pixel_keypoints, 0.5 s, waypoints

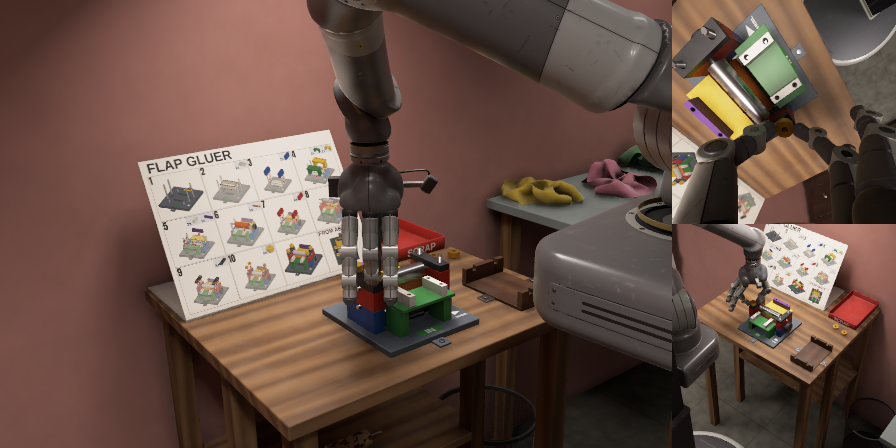R 59 70 1123, 4 95 32, -9 32 -94, 22, tips 0 -23 175, 30 95 176, 0 22 178, -30 96 176. Base. Camera 547, -4 -95 -32

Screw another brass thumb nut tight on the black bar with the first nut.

R535456499524559494548567505t500498500i500503499m500502499r500503499 B500500500
